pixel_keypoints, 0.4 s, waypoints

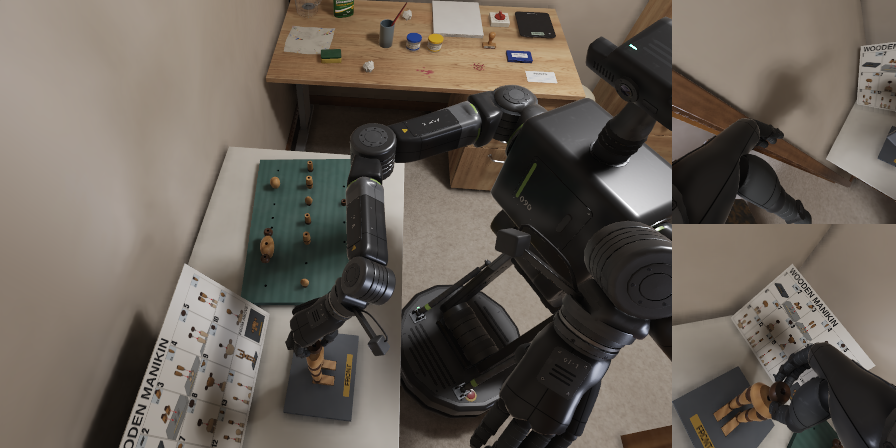R -44 244 815, -2 56 83, -94 26 -20, 24, tips 15 26 124, 23 65 125, 6 65 125, -10 43 56, -22 41 51. L 200 211 485, 1 55 83, 58 -68 44, 96, tips 15 12 123, 21 -106 124, 4 -106 125, -13 -107 122, -28 -104 102. Base. Camera 1050, -1 -55 -83

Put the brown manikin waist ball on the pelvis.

R476647503484675500470683504t502517496i499491497m500491496r500500500l501499501 L706723501683700500644826500 B500500500
